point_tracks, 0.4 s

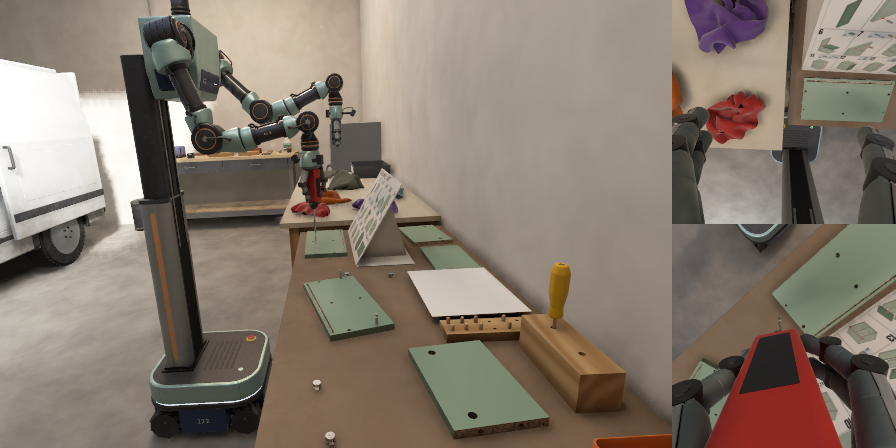R -74 -97 1298, 6 96 27, 56 -25 79, 36, tips 0 -31 144, 12 20 148, -12 25 145. L 4 -340 1626, 4 97 25, 3 25 -97, 126, tips 0 75 145, 12 -74 147, -12 -74 147. Base. Camera 458, -4 -97 -25
0: (309.9, 157.4, 1.266)
1: (307.4, 195.4, 1.276)
2: (317.7, 192.1, 1.320)
3: (0.000, -0.031, 0.144)
4: (0.012, 0.020, 0.148)
5: (-0.012, 0.025, 0.145)
10: (334.9, 111.6, 1.596)
11: (336.6, 142.4, 1.555)
12: (335.6, 140.6, 1.697)
13: (0.000, 0.075, 0.145)
14: (0.012, -0.074, 0.147)
15: (-0.012, -0.074, 0.147)
base: (0.000, 0.000, 0.000)

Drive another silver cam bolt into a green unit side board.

0: (308.8, 161.7, 1.290)
1: (307.7, 198.5, 1.307)
2: (315.1, 196.0, 1.339)
3: (0.000, 0.000, 0.133)
4: (0.012, -0.012, 0.133)
5: (-0.012, 0.008, 0.140)
10: (334.8, 111.5, 1.596)
11: (336.5, 142.4, 1.556)
12: (335.5, 140.6, 1.697)
